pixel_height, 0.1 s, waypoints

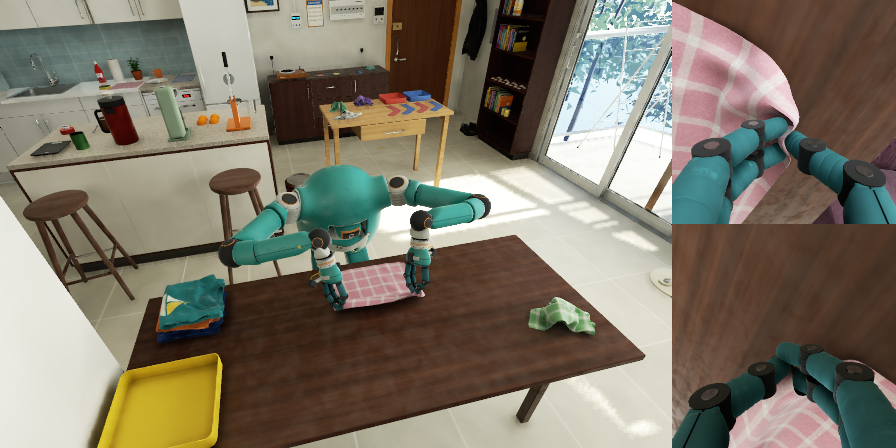R -27 862 765, 24 92 -32, -66 40 63, 0, tips 0 -3 144, 12 2 146, -12 7 146. L 233 861 825, -6 92 -38, 54 -29 -79, 0, tips 0 8 146, 12 -5 147, -12 -5 146. Base. Camera 959, -3 58 82, 100 5 0

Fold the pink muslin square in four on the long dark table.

R339303098500500501500t500509496i500494497m500493497 L415287099500500500500t500488495i500510496m500508496 B446501499
